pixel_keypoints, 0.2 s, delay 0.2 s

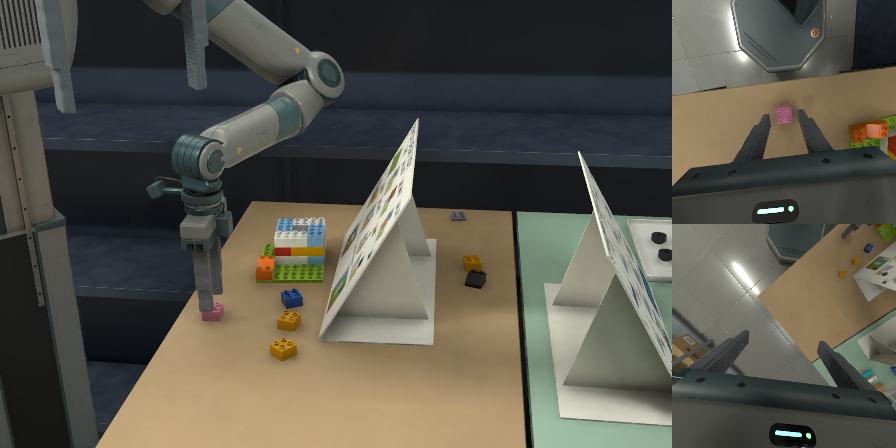R -202 -137 885, 2 91 40, 83 -24 51, 128. L -221 127 1560, 2 91 40, 13 -40 91, 52. Base. Camera 1604, -2 -91 -40

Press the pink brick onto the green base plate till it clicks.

R284125500226314500365278500 L370519502380596502371625502 B500500500
